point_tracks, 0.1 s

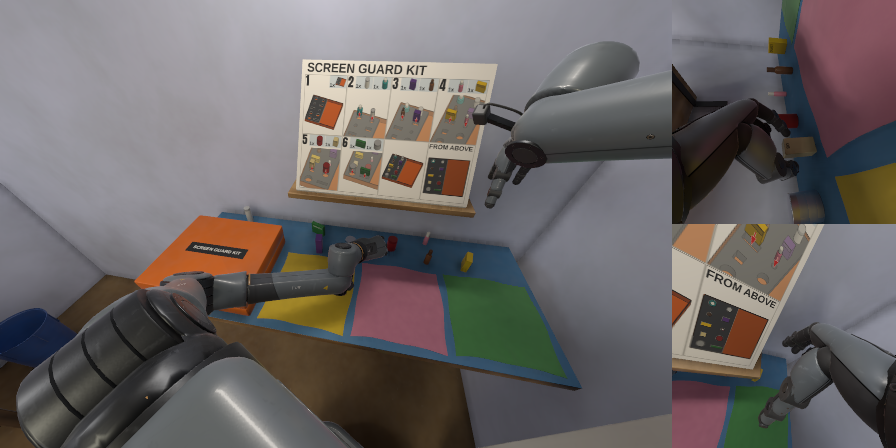R 328 -75 461, 0 74 67, 57 -55 61, 96, tips 17 -13 122, 29 106 124, 6 107 125, -18 107 121. L 122 83 779, 0 -2 100, -98 19 1, 24, tips 16 -19 124, 26 -75 125, 6 -43 75, -13 -40 66. Base. Head 35 42. Camera 630, 0 -74 -67
0: (528.1, 126.2, 0.381)
1: (490.2, 200.1, 0.426)
2: (498.1, 174.6, 0.496)
3: (0.017, -0.013, 0.122)
4: (0.029, 0.106, 0.124)
5: (0.006, 0.107, 0.125)
6: (-0.018, 0.107, 0.121)
10: (376.4, 251.9, 0.659)
11: (363.9, 248.1, 0.779)
12: (376.4, 245.7, 0.779)
13: (0.016, -0.019, 0.124)
14: (0.026, -0.075, 0.125)
15: (0.006, -0.043, 0.075)
16: (-0.013, -0.040, 0.066)
base: (0.000, 0.000, 0.000)
head: (0.610, 0.733)

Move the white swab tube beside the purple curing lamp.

0: (528.0, 126.2, 0.381)
1: (490.1, 200.1, 0.426)
2: (498.0, 174.7, 0.496)
10: (376.5, 251.7, 0.655)
11: (363.9, 247.9, 0.775)
12: (376.5, 245.4, 0.775)
13: (0.016, -0.018, 0.124)
15: (0.006, -0.044, 0.074)
